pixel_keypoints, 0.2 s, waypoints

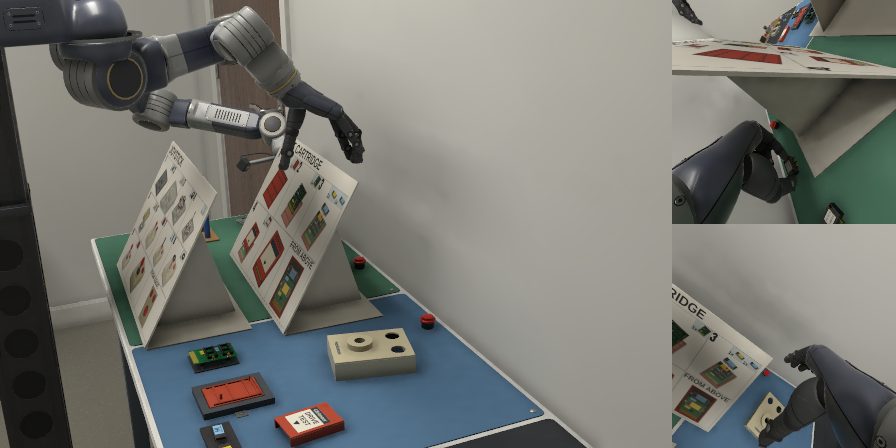R -29 -108 1330, 4 94 33, 93 -15 33, 96, tips 15 -12 123, 21 106 124, 4 106 125, -13 107 122, -28 104 102. L -50 -4 1833, 35 88 33, -30 -23 93, 14, tips 15 -26 124, 15 -65 125, 7 -44 67, -10 -41 60, -22 -40 54. Base. Camera 666, -4 -94 -34

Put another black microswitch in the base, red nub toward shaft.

R478293500448408500514395500t500500500 L443417515459486514462488522t501494499i501507499m500500500r500500500l500500500 B500500500
